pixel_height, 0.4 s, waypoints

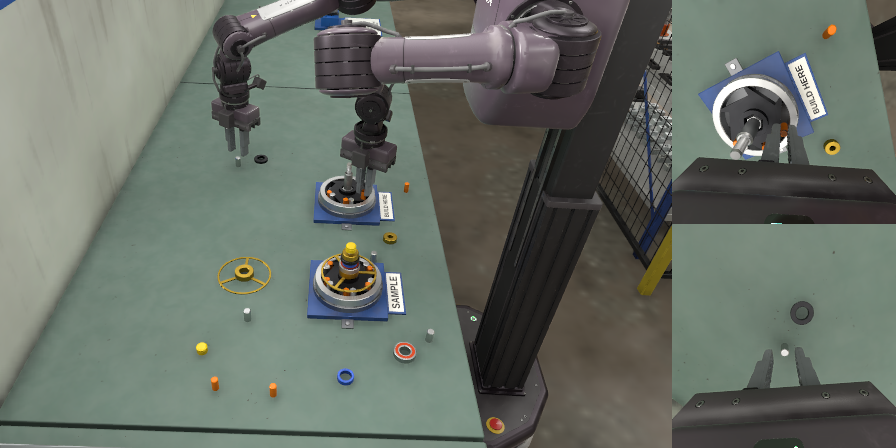R -209 712 1177, -1 100 0, 86 0 -51, 29. L 97 695 1001, -1 100 -1, 86 1 -51, 9. Base. Camera 762, 3 62 78, 100 -5 0

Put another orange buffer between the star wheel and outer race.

R237147050500499500500 L363192053500500500497 B500500500
